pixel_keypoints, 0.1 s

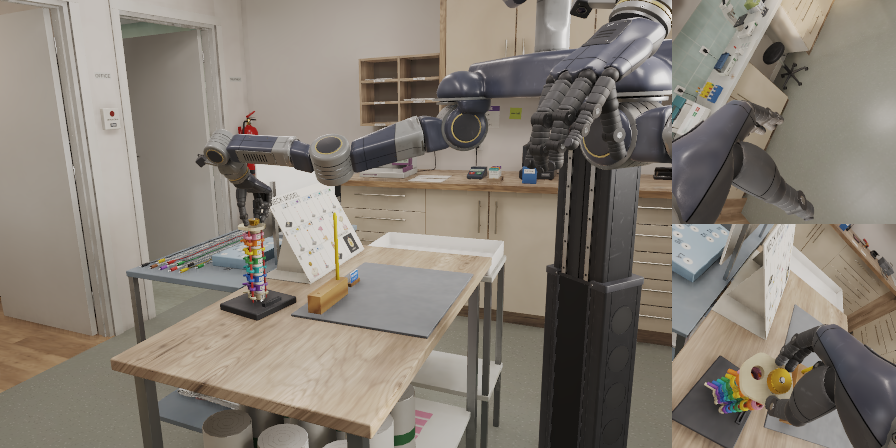R -227 -13 1468, 4 97 22, 54 -21 81, 38, tips 15 20 124, 24 73 125, 6 73 125, -10 40 66, -21 39 59. L 261 -76 575, 4 97 23, 92 -12 38, 96, tips 15 12 123, 21 -106 124, 4 -106 125, -13 -107 122, -28 -104 102. Base. Camera 565, -4 -97 -23

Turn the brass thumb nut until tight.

R413426500412496495423488505t500500500i500500500m500499500r500500500l500500501 L747219499778388499698400499 B500500500
